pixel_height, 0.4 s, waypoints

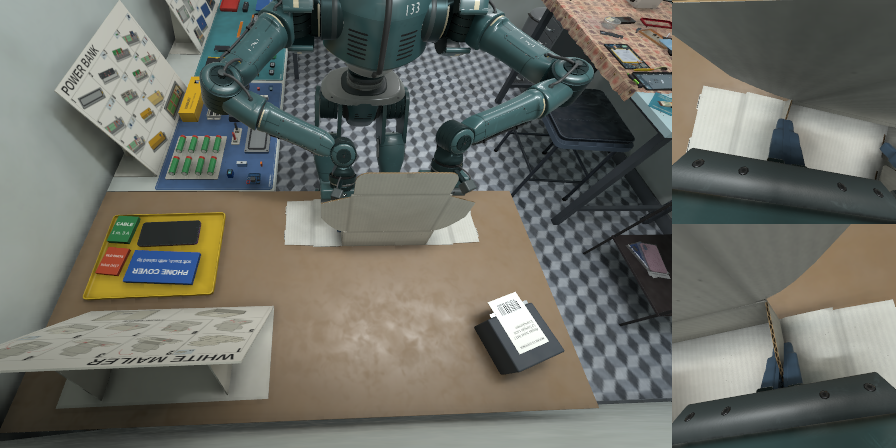R 42 707 416, 2 87 -49, -100 0 -5, 2. L 275 644 418, 0 93 -38, -100 -2 -4, 0. Base. Camera 726, 3 86 51, 100 -4 0

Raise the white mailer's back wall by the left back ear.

R340227010500500500498 L430212090502500500501
